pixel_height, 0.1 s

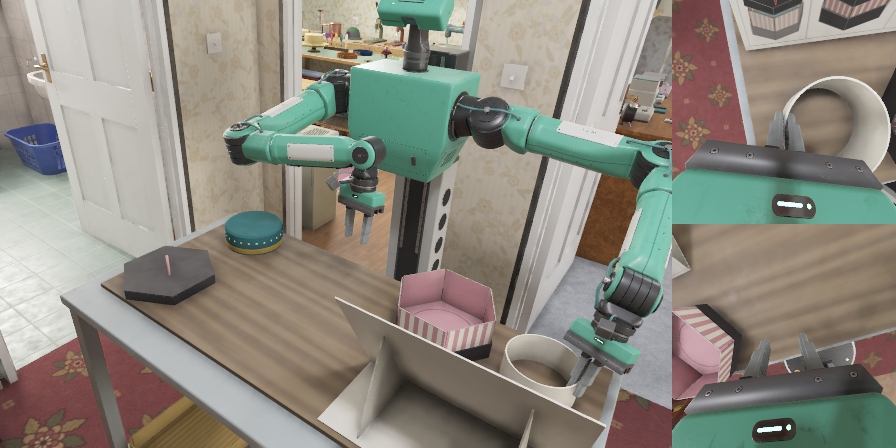R 72 582 1021, -7 99 -12, -70 4 71, 42. L 477 683 642, -34 91 -23, -57 0 82, 5. Base. Camera 753, 2 48 88, 100 -4 0

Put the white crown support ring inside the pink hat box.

R356234171 L575387070500500500495 B500500500
